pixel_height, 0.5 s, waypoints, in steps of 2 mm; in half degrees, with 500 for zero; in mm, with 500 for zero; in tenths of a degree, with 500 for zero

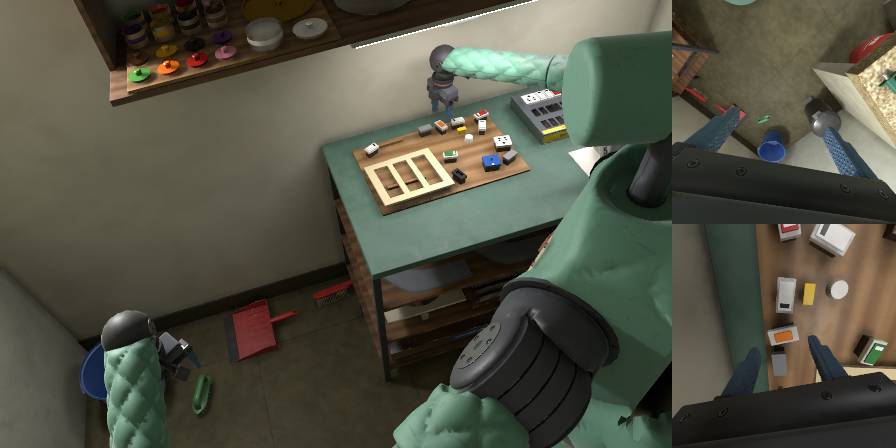R 215 1166 1440, -1 100 0, 48 0 -88, 62. L -456 982 440, 0 100 0, -65 0 -76, 110. Base. Camera 2076, -9 76 64, 99 12 0

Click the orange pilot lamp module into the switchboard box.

R440122434501500500500 L172384547500500500500 B500500500
